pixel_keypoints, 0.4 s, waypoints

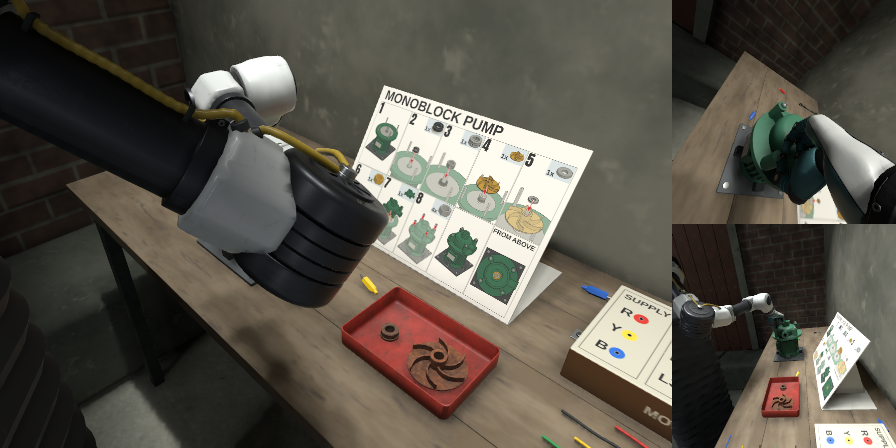R -151 -77 819, 1 77 63, -47 -55 69, 1, tips 18 34 106, 20 58 109, 6 44 66, -10 40 59, -21 40 54. Base. Camera 592, -1 -82 -57

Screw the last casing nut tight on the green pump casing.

R400334497408436500413428497t501507497i501490494m500501497r500501498l500501498 B500500500
